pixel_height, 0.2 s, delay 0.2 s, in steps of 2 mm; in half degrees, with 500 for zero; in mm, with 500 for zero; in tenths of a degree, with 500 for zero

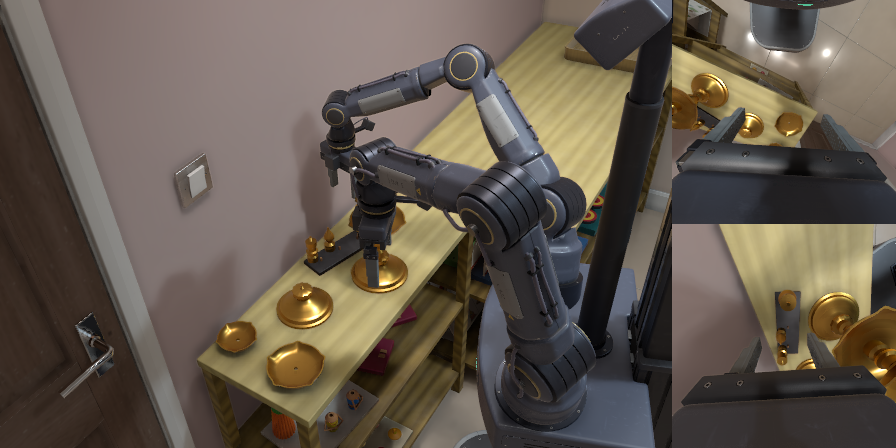R -51 1003 1398, 0 100 0, 69 0 -72, 66. L 20 870 971, 0 100 0, -25 0 -97, 110. Base. Camera 1970, -5 62 78, 100 7 0

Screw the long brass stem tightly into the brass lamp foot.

R359192465500478499500 B500500500
